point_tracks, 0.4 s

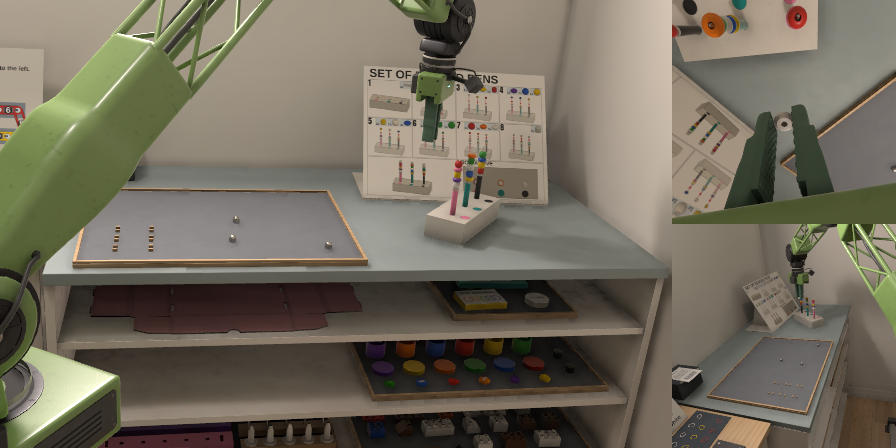R 182 -161 1616, -8 93 35, -36 30 -88, 16. Base. Camera 579, 8 -93 -35
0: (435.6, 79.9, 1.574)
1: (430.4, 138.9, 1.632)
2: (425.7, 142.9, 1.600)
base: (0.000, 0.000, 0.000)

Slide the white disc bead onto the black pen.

0: (478.6, 77.8, 1.619)
1: (472.3, 135.6, 1.675)
2: (468.8, 139.0, 1.646)
